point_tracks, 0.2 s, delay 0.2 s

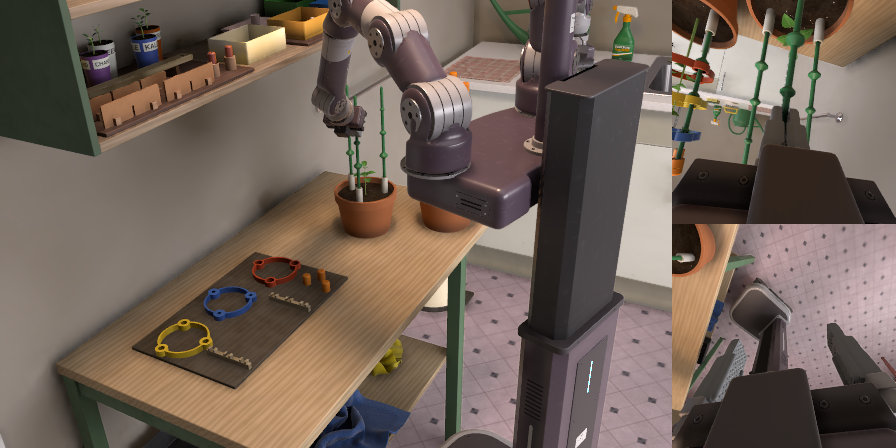R 565 -313 1742, 6 88 47, 99 -12 11, 94. L 51 -242 1846, 30 21 93, -93 -12 33, 6. Base. Camera 977, -6 -88 -47
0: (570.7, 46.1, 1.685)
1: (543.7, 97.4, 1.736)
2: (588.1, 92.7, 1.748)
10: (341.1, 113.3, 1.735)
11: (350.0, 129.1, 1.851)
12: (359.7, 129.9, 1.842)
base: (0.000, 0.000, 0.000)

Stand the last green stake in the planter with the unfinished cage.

0: (569.6, 45.9, 1.688)
1: (542.7, 97.2, 1.738)
2: (587.0, 92.5, 1.750)
10: (340.5, 113.7, 1.737)
11: (344.0, 129.3, 1.858)
12: (365.0, 130.9, 1.839)
